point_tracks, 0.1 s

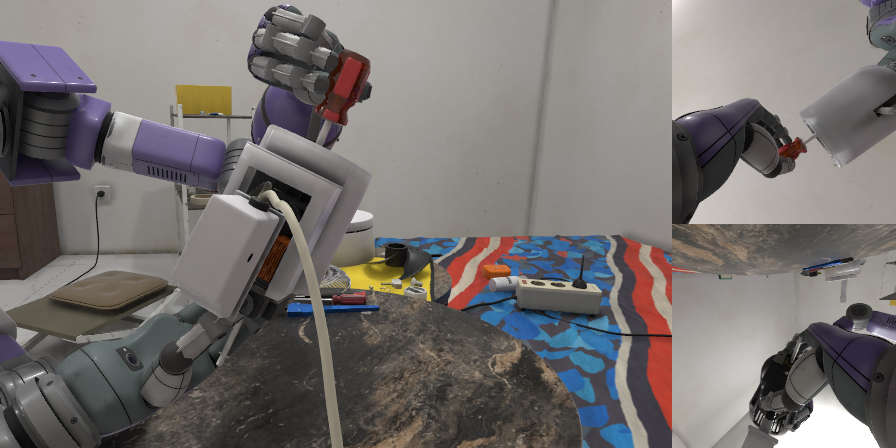R -62 53 364, 73 -67 -13, 22 4 98, 75, tips 23 4 124, 21 95 125, 4 94 125, -13 93 122. L 1 -106 358, 52 38 -76, 76 20 62, 19, tips 14 -29 124, 23 -63 125, 6 -64 124, -10 -43 55. Camera 375, 2 -97 -23
0: (143.4, 393.7, 0.380)
1: (224.1, 301.0, 0.317)
2: (273.8, 288.4, 0.410)
3: (0.023, 0.004, 0.124)
4: (0.021, 0.095, 0.125)
5: (0.004, 0.094, 0.125)
6: (-0.013, 0.093, 0.122)
10: (268.9, 59.7, 0.450)
11: (356.4, 89.7, 0.370)
12: (316.1, 69.6, 0.346)
13: (0.014, -0.029, 0.124)
14: (0.023, -0.063, 0.125)
15: (0.006, -0.064, 0.124)
16: (-0.010, -0.043, 0.055)

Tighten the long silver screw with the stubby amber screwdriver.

0: (143.9, 391.1, 0.379)
1: (229.1, 296.2, 0.324)
2: (271.0, 286.1, 0.403)
3: (0.019, 0.063, 0.105)
4: (0.020, 0.058, 0.123)
5: (0.004, 0.075, 0.122)
6: (-0.012, 0.085, 0.122)
10: (296.4, 74.9, 0.467)
11: (352.4, 85.6, 0.365)
12: (324.0, 73.2, 0.355)
13: (0.018, -0.045, 0.120)
14: (0.022, -0.054, 0.122)
15: (0.006, -0.058, 0.122)
